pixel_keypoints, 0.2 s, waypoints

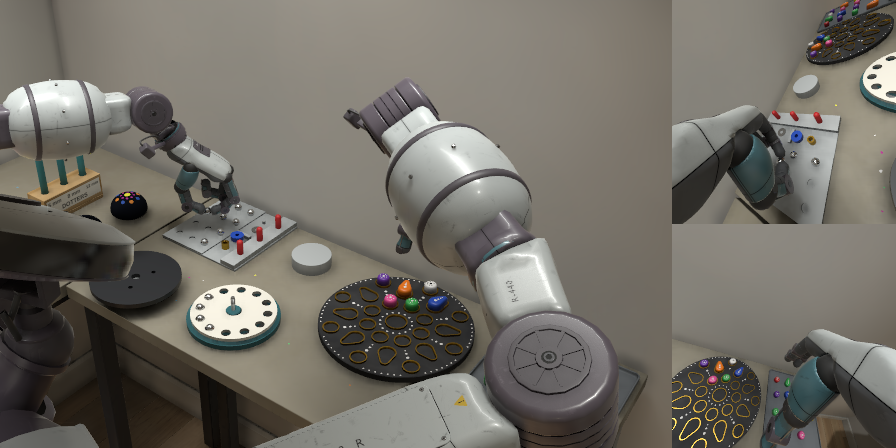R 159 6 1262, -2 84 54, 80 -31 51, 119, tips 21 -14 152, 30 130 154, 6 130 155. L -265 -23 1709, -9 84 53, -98 1 -18, 1, tips 24 -43 133, 27 -73 135, 9 -54 82. Camera 962, 2 -84 -54

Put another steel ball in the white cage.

R610401500 L374418471367495471380495472t500498499i500503499m500501500
